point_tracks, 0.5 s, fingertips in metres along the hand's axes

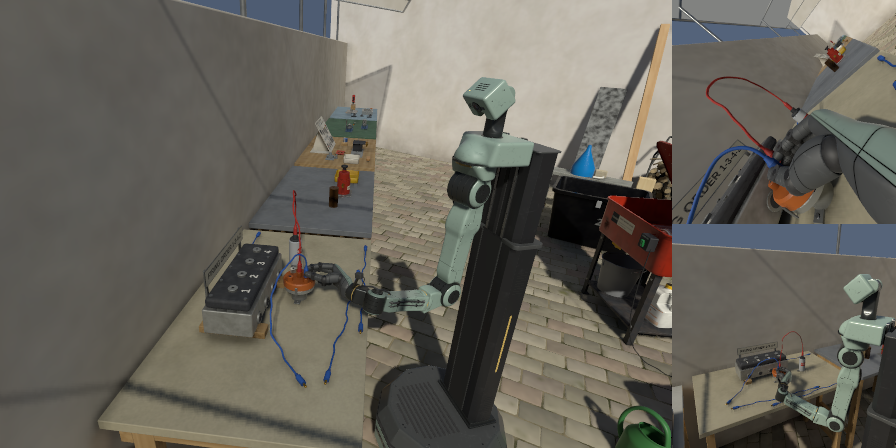R -97 180 1432, -100 -5 0, 2 -45 89, 8, tips 28 42 149, 32 70 151, 13 69 150, -14 52 67. Base. Camera 870, 4 -91 -40
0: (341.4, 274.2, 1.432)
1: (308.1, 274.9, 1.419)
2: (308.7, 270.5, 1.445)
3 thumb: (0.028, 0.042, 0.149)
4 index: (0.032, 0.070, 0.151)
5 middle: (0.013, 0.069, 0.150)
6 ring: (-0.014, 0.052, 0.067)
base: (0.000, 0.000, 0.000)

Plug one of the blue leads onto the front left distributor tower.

0: (340.4, 276.1, 1.432)
1: (307.2, 276.8, 1.423)
2: (307.6, 273.6, 1.441)
3 thumb: (0.025, 0.083, 0.128)
4 index: (0.026, 0.046, 0.140)
5 middle: (0.006, 0.047, 0.138)
